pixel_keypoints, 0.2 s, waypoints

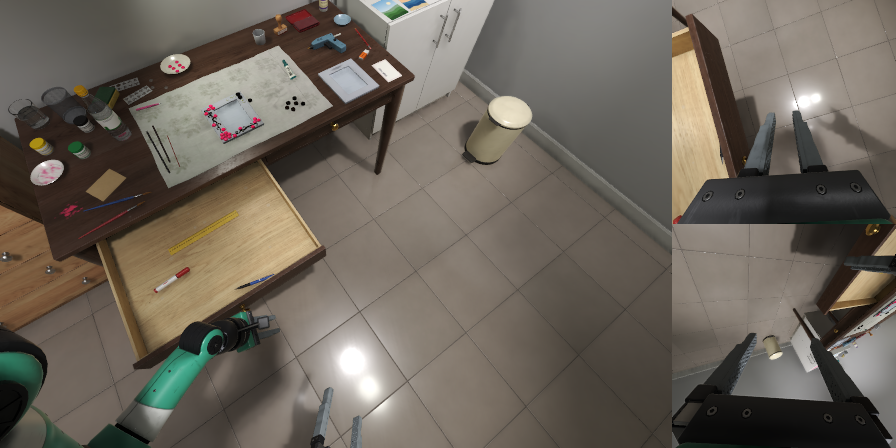R 14 375 580, 15 -34 93, -65 -75 -17, 80. L -171 273 778, 36 19 91, 38 86 -33, 25. Base. Camera 921, 0 -42 -91

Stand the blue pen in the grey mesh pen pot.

R497868500 L408658500439661500434637500 B494557499
